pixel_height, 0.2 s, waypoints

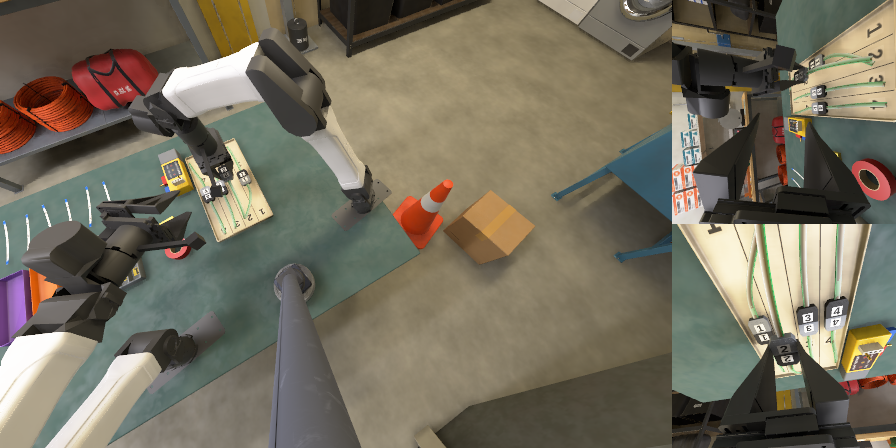R -317 548 365, -13 97 21, -88 -1 -48, 31. L -345 451 220, -1 38 92, -7 92 -38, 60. Camera 619, 0 93 36, 100 0 0

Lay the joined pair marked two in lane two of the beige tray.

R227177056500500500490 L181204169500499500500
